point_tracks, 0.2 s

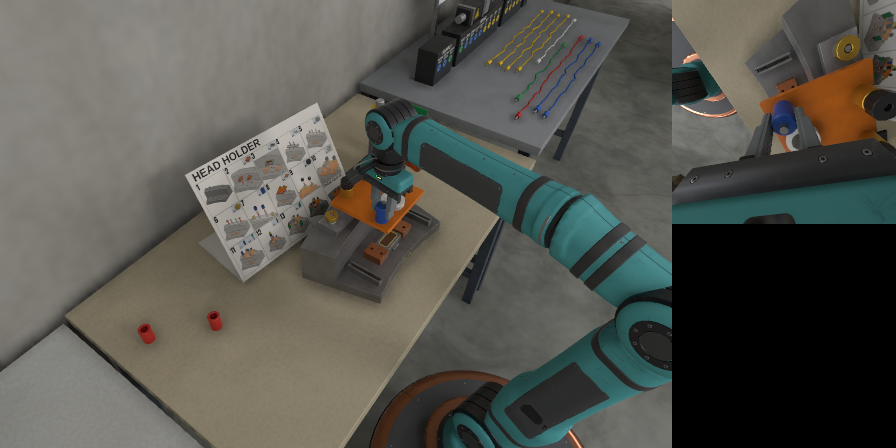R 105 -34 1062, -1 70 72, -70 -52 49, 31. Base. Camera 949, 1 -70 -72
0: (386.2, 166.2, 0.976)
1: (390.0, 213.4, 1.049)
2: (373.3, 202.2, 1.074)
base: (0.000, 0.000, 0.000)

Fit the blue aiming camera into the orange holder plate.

0: (385.9, 167.0, 0.977)
1: (384.9, 210.7, 1.058)
2: (378.3, 206.3, 1.068)
